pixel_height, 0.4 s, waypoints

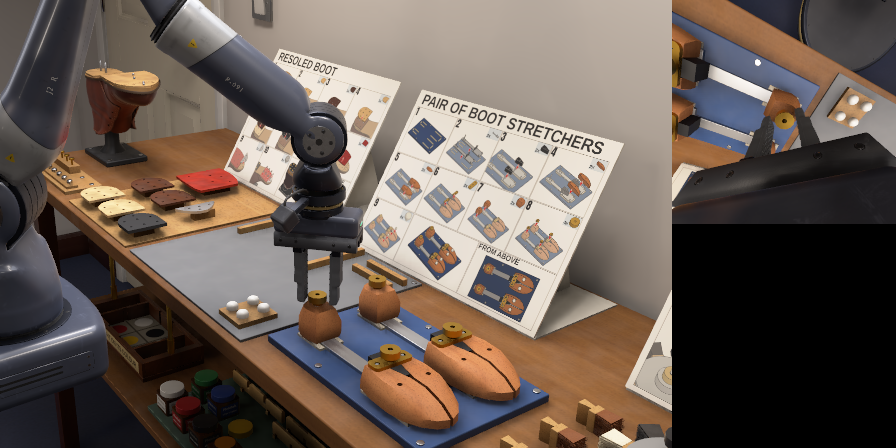R -16 503 1043, 0 100 1, -98 0 21, 33. Base. Camera 577, 1 36 93, 100 -2 0

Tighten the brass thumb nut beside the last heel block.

R317292074500396500500
